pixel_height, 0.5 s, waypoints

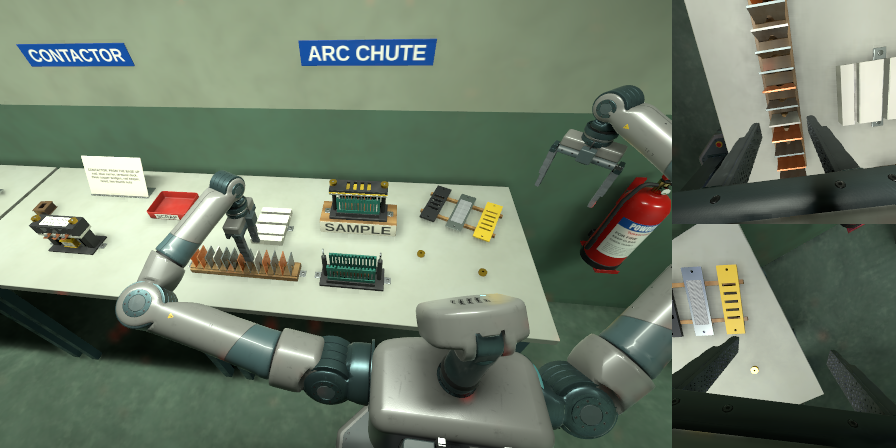R 611 646 696, 0 100 0, 73 0 -68, 128. L -313 801 655, 0 100 0, 14 0 99, 66. Base. Camera 923, -4 73 68, 100 6 0

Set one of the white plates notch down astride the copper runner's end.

R564190278 L254254087500500501500 B500500500
